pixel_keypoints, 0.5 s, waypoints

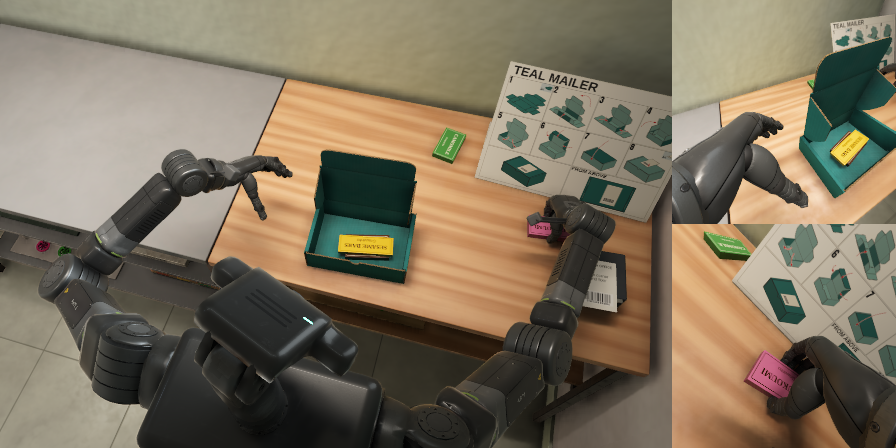R 515 5 1314, 4 48 87, 14 -87 47, 51, tips 15 12 125, 21 78 126, 4 79 125, -13 77 122, -28 90 109. L -135 -67 1203, 52 59 62, -41 81 -42, 96, tips 15 12 123, 21 -106 124, 4 -106 125, -13 -107 121, -28 -104 102. Base. Camera 1969, -4 -48 -88

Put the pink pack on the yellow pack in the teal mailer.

R737442457719499463719469458t500513498i500494499m500496500r500498500l500500500 L404399500426484500450423500t500500500i500500500m500500500r500501500l500500500 B500500500
